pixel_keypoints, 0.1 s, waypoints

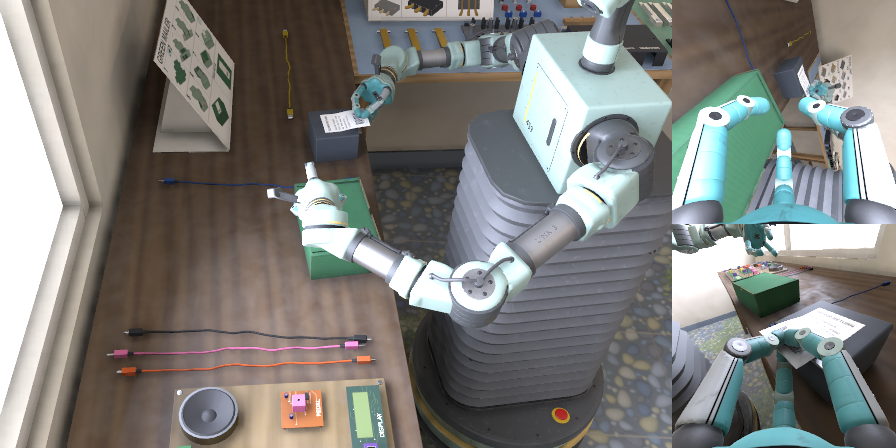R 68 -275 1749, -39 69 -61, -73 17 66, 0, tips 0 -6 147, 7 3 146, -7 4 147. L -45 -79 1431, -11 -37 92, -20 -90 -39, 37, tips 0 27 147, 23 -13 146, -24 -14 146. Base. Camera 1892, 3 -72 -69

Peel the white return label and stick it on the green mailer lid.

R547282489535319487526324490t500513492i487493491m516490489 L483472500475419499480463500t500500500i500500500m500500500 B500500500
